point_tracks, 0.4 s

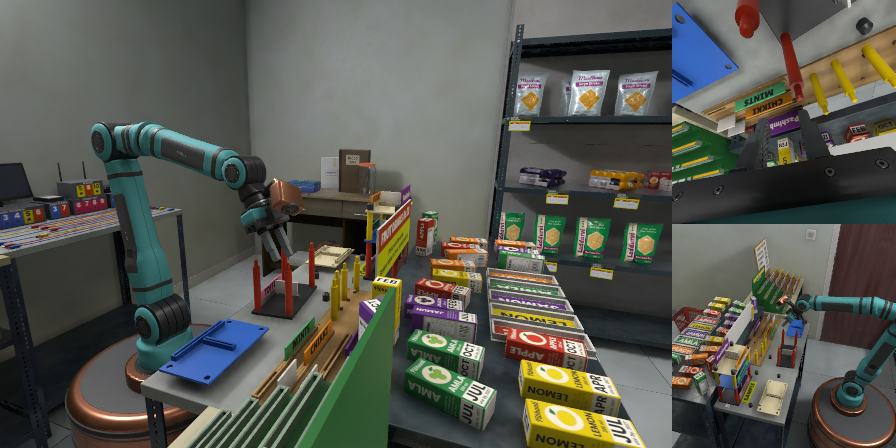R -133 73 887, 43 90 -8, 56 -19 81, 34. Base. Camera 458, 1 -97 -24
0: (260.7, 208.7, 0.897)
1: (273.0, 255.7, 0.865)
2: (288.1, 250.0, 0.909)
base: (0.000, 0.000, 0.000)

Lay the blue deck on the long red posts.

0: (236.2, 230.5, 0.802)
1: (240.7, 286.7, 0.790)
2: (257.6, 278.1, 0.839)
